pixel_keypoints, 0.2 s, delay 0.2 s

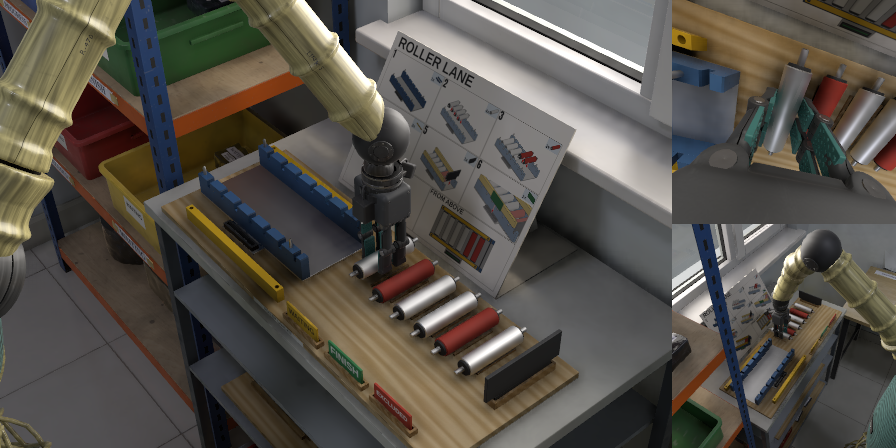R 78 47 1642, 5 77 63, 61 48 -63, 29. Camera 1128, -5 -78 -63

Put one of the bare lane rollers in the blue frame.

R516391501511471500526489503
